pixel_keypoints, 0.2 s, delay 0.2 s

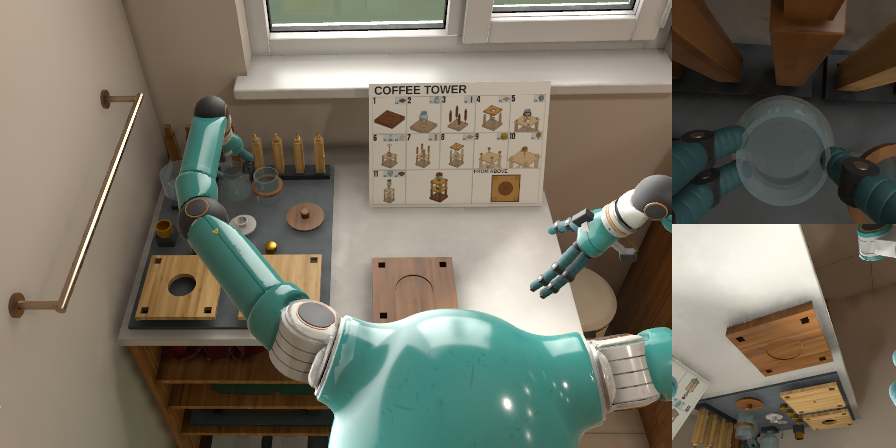R 388 61 1195, -48 43 76, -35 70 -62, 126, tips 0 -75 146, 12 74 147, -12 74 147. L -255 -134 1606, 4 44 90, 100 -2 -4, 42, tips 0 31 145, 12 -30 147, -12 -27 147. Base. Camera 1971, -4 -68 -74

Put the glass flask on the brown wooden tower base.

R761507500 L382350461401394464381395463t500484496i500514497m500513497 B500500500
